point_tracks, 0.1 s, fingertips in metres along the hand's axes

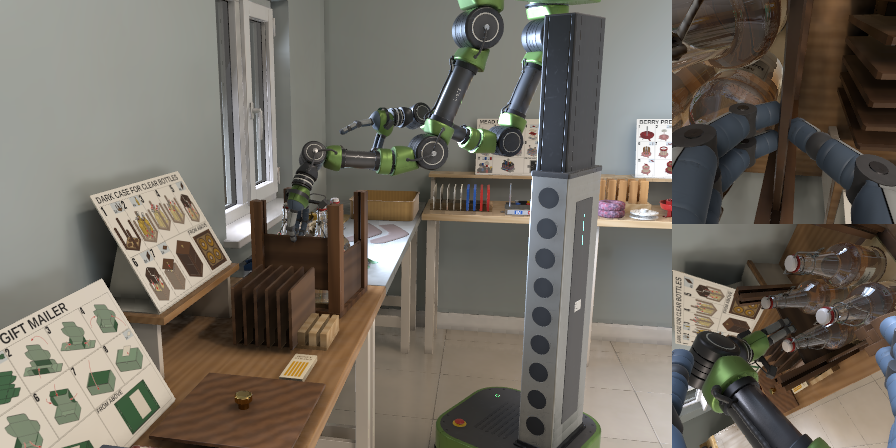R 65 -238 1979, -70 70 -13, 54 64 54, 126, tips 0 -75 145, 12 74 146, -12 74 146. L -118 35 1834, -12 93 34, -34 28 -90, 1, tips 0 10 145, 12 -9 146, -12 -9 147. Base. Camera 1414, -1 -98 -21
0: (382.6, 120.9, 1.994)
1: (343.4, 130.0, 1.939)
2: (367.9, 163.1, 2.018)
3 thumb: (0.000, -0.075, 0.145)
4 index: (0.012, 0.074, 0.146)
5 middle: (-0.012, 0.074, 0.146)
10: (298.4, 195.7, 1.794)
11: (292.7, 236.1, 1.824)
12: (295.6, 233.9, 1.844)
13 thumb: (0.000, 0.010, 0.145)
14 index: (0.012, -0.009, 0.146)
15 middle: (-0.012, -0.009, 0.147)
base: (0.000, 0.000, 0.000)

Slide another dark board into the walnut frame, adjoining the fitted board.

0: (382.5, 120.9, 1.994)
1: (343.3, 130.0, 1.939)
2: (367.9, 163.2, 2.018)
10: (299.0, 210.0, 1.802)
11: (293.2, 249.9, 1.833)
12: (296.0, 247.8, 1.851)
13 thumb: (0.000, -0.015, 0.131)
14 index: (0.012, 0.017, 0.131)
15 middle: (-0.012, 0.017, 0.133)
